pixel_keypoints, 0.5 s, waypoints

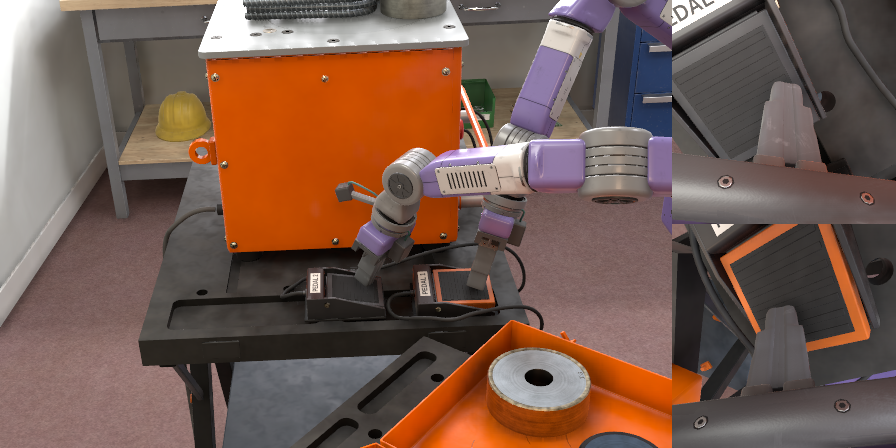R 228 91 1461, -25 92 31, 23 -25 94, 0. L 49 85 1496, -29 70 65, 60 -39 69, 0. Camera 1624, -4 -88 -47

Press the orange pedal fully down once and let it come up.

R659498509636602509637595509 L552519508534589508525599506
